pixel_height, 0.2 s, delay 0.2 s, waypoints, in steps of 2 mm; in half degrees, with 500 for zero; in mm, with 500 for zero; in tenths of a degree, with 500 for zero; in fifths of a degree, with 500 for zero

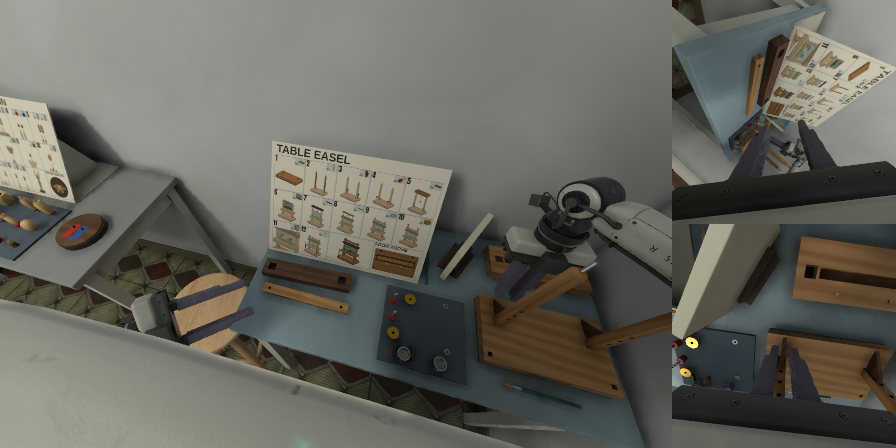R 384 546 224, -5 98 -19, 97 0 -26, 20. L -188 500 192, 84 22 49, -23 -68 70, 48. Base. Head 14 53. Camera 1352, 0 80 61, 100 0 0

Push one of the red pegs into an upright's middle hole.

R506292403500500500500 L268299429521522515495 B500500500 E499500
